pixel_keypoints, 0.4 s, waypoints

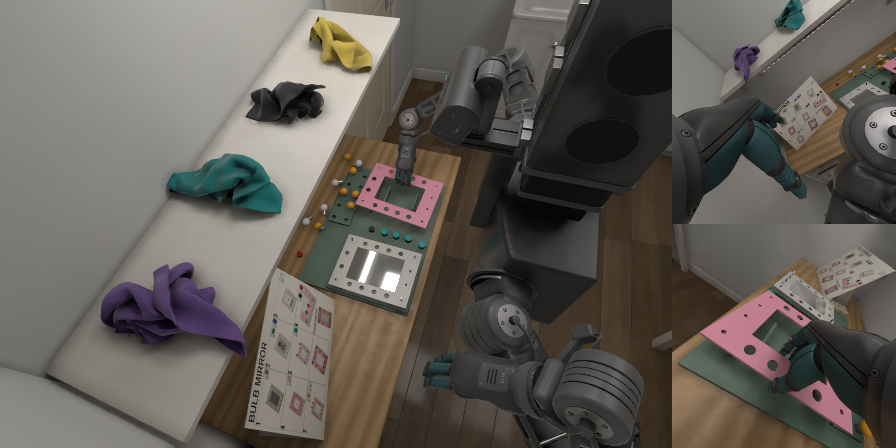R 280 -184 1480, 17 51 84, -32 84 -44, 43, tips 18 22 128, 23 82 129, 1 79 131, -16 77 125. L 214 252 617, 11 54 84, 93 25 -28, 96, tips 15 12 123, 21 -106 124, 4 -106 125, -13 -107 122. Base. Camera 1250, -11 -54 -84

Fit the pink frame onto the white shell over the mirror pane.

R571397499572421496569435501t498527494i500492500m501491498r502489498 L647707500
